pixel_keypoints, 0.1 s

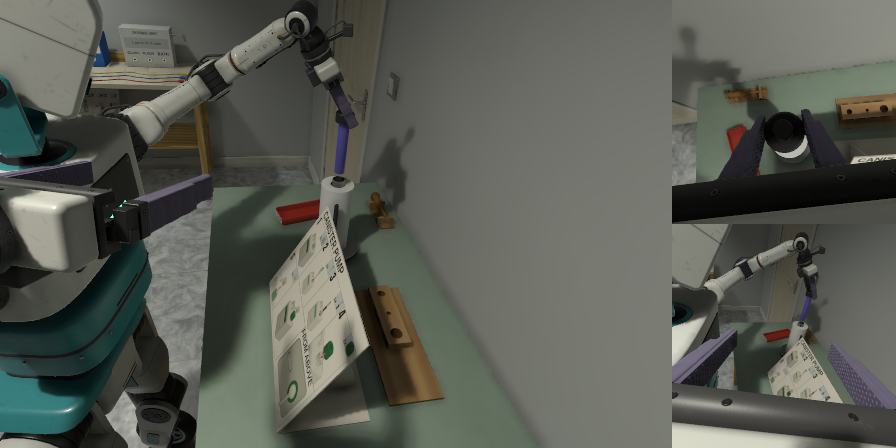R -207 -46 394, 15 -30 94, 99 12 -11, 128. L 35 -275 973, 43 65 63, 23 59 -77, 49. Base. Camera 784, 9 -81 -58

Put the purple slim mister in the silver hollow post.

R203479500 L491293518515359520509345513 B500500500
